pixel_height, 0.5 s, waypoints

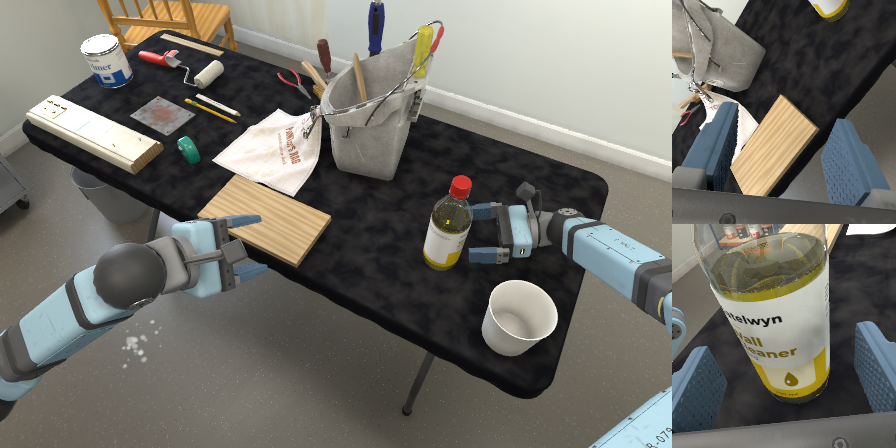R 258 734 517, -97 21 10, 10 0 99, 94. L -139 526 358, 65 49 58, 8 71 -70, 62. Camera 829, -2 80 60, 100 3 0

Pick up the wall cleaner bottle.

R445232089500500500500 L248243303569553561500
